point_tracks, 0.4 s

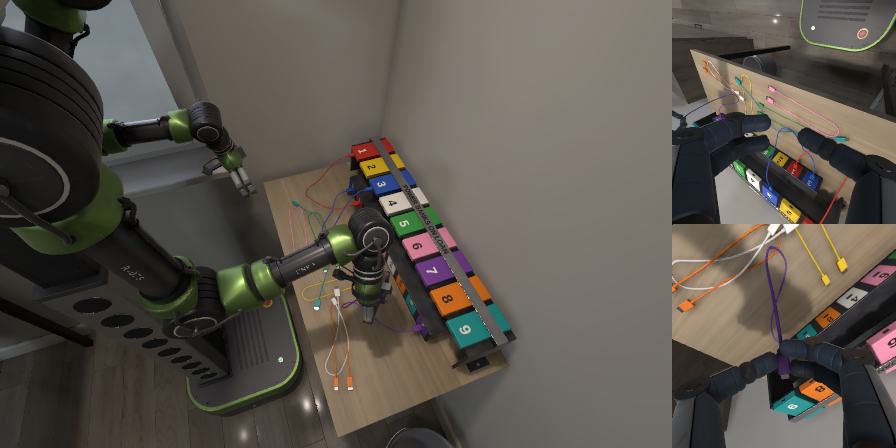R 100 181 766, 26 48 84, 30 -87 40, 5, tips 0 -14 128, 12 5 131, -12 12 131. L -249 -89 944, 39 81 43, -28 -34 90, 25, tips 0 22 130, 12 -20 130, -12 -21 131. Base. Camera 910, 1 -58 -82
0: (368.4, 282.9, 0.665)
1: (375.5, 304.0, 0.761)
2: (378.2, 293.9, 0.771)
3: (0.000, -0.014, 0.128)
4: (0.012, 0.005, 0.131)
5: (-0.012, 0.012, 0.131)
10: (228.7, 155.8, 0.893)
11: (250.2, 190.8, 0.964)
12: (250.8, 194.7, 0.924)
13: (0.000, 0.022, 0.130)
14: (0.012, -0.020, 0.130)
15: (-0.012, -0.021, 0.131)
base: (0.000, 0.000, 0.000)

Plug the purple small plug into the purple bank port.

0: (394.6, 260.9, 0.709)
1: (387.5, 287.2, 0.802)
2: (386.0, 279.8, 0.814)
3: (0.000, -0.011, 0.127)
4: (0.012, 0.001, 0.129)
5: (-0.012, 0.009, 0.129)
10: (228.7, 155.8, 0.893)
11: (250.2, 190.8, 0.965)
12: (250.8, 194.7, 0.924)
14: (0.012, -0.021, 0.130)
15: (-0.012, -0.021, 0.130)
